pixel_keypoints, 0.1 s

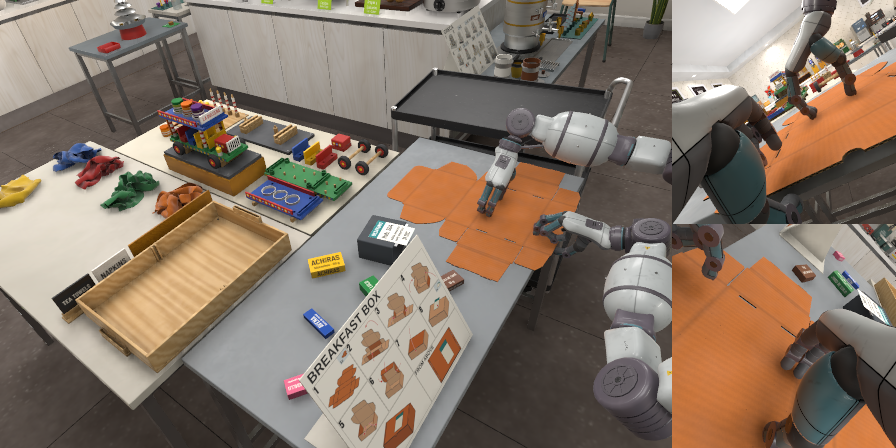R 499 -67 1458, 2 73 69, -63 55 -55, 70, tips 20 16 153, 29 106 154, 6 105 154. L 602 51 1319, -44 45 77, 75 66 4, 39, tips 22 -17 145, 22 -99 147, 9 -54 93. Base. Camera 959, -11 -76 -64

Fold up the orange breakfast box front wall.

R664426508663459509649484506t501496500i501498500m500500500 L740492503713533503696510503t500500500i500499500m500500500 B500500500
